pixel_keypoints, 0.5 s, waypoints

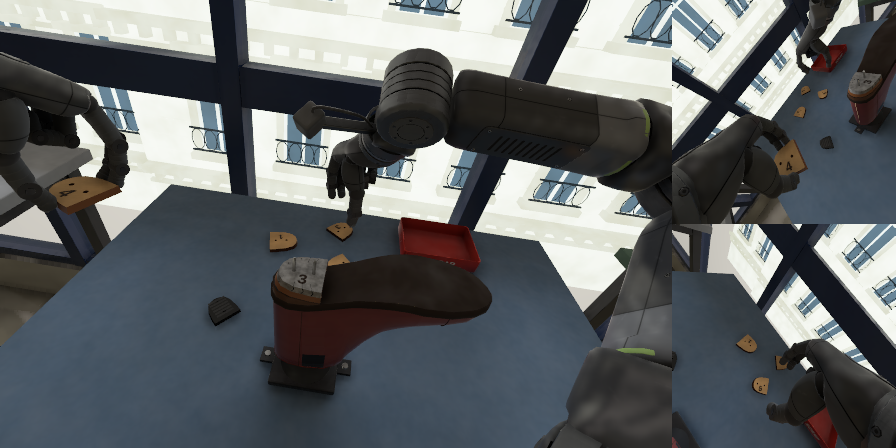R 13 -32 499, -11 78 61, -28 -62 74, 61, tips 15 9 124, 24 85 125, 6 85 125, -10 40 66, -21 39 60. L -257 -39 311, -11 78 61, -48 50 -72, 42, tips 15 -18 124, 24 -76 125, 7 -74 125, -10 -42 56, -22 -42 51. Base. Camera 483, 11 -78 -62

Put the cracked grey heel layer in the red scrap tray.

R504289187493472211492417266t500500500i500500500m500500500r500500499l500500500 L172233493209451512262423479t501489498i500506499m500506499r500501501l500500500 B500500500
